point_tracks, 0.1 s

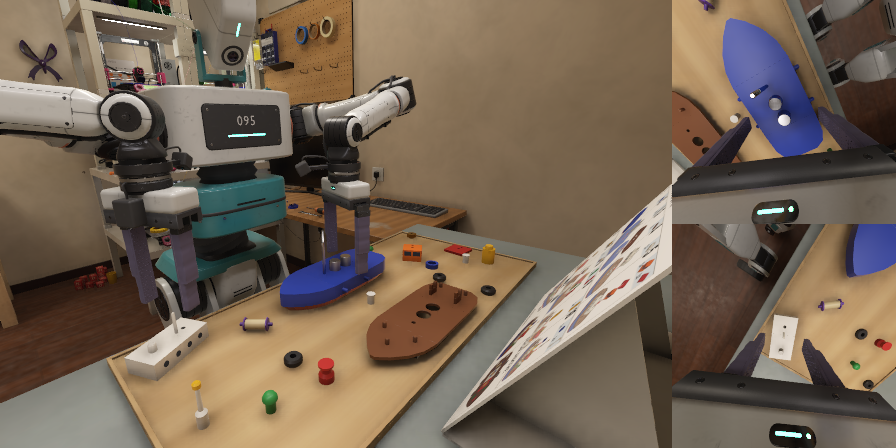R -253 110 501, 3 96 28, 95 6 -31, 70. L 21 69 717, 3 96 29, -44 -24 87, 126. Base. Camera 1161, -3 -96 -29
0: (153.3, 219.5, 0.467)
1: (145.4, 291.9, 0.515)
2: (192.0, 299.7, 0.487)
10: (343.4, 200.9, 0.683)
11: (330.3, 244.9, 0.780)
12: (361.6, 267.1, 0.654)
base: (0.000, 0.000, 0.000)

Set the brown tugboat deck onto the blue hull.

0: (153.3, 219.5, 0.467)
1: (145.3, 291.8, 0.515)
2: (192.0, 299.7, 0.487)
10: (347.3, 193.3, 0.667)
11: (333.0, 239.3, 0.764)
12: (366.7, 260.6, 0.639)
